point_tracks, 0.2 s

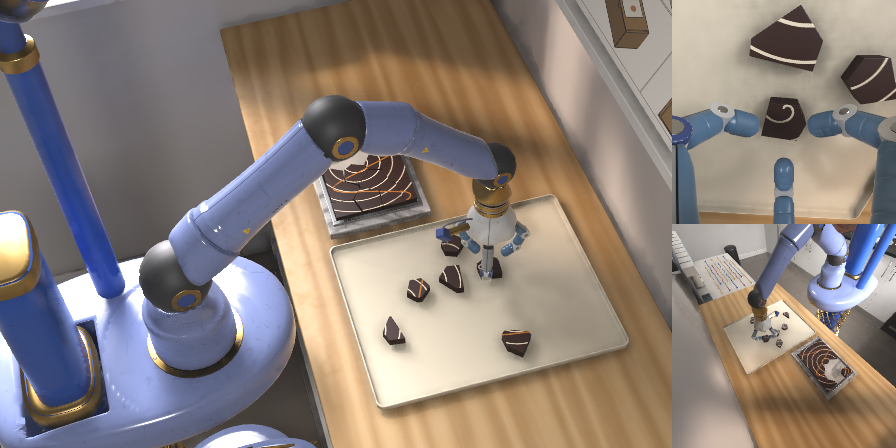R 278 64 1934, 9 64 77, 19 -77 61, 44, tips 0 -30 133, 26 15 133, -26 15 133. Base. Camera 2428, -8 -63 -77
0: (490.3, 215.8, 1.842)
1: (486.7, 272.4, 1.914)
2: (490.3, 244.5, 1.954)
3: (0.000, -0.030, 0.133)
4: (0.026, 0.015, 0.133)
5: (-0.026, 0.015, 0.133)
base: (0.000, 0.000, 0.000)

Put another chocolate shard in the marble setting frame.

0: (490.5, 221.2, 1.853)
1: (486.7, 277.1, 1.926)
2: (490.4, 249.3, 1.965)
4: (0.025, 0.014, 0.133)
